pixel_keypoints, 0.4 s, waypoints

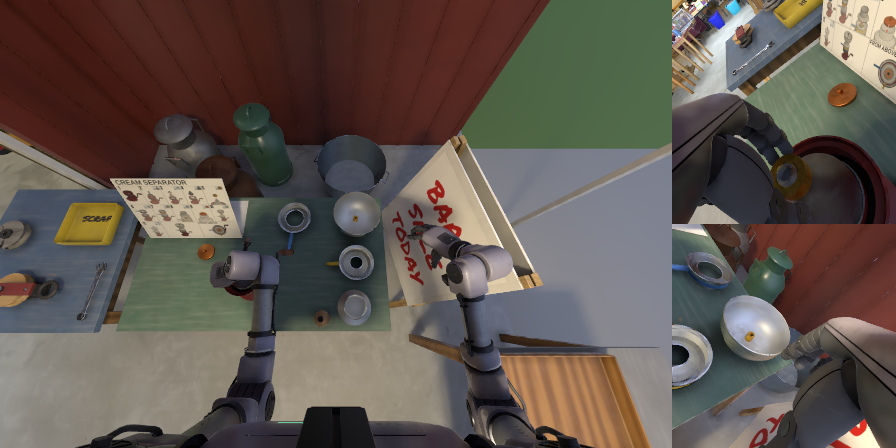R 280 83 721, 0 36 93, -50 -81 31, 96, tips 15 -12 123, 26 105 124, 5 106 125, -16 106 122, -40 102 103. L -347 167 769, 1 36 93, 100 -4 1, 46, tips 15 -16 124, 23 -78 125, 5 -77 125, -11 -40 66, -27 -38 59. Base. Head 0 69. Camera 987, 0 -36 -93

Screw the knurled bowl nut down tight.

R601520500597560500574515500t500500500i500500500m500500500r500500500 L381560499406566504391575494t500493500i500508500m500507500r500500500l500500499 E499500
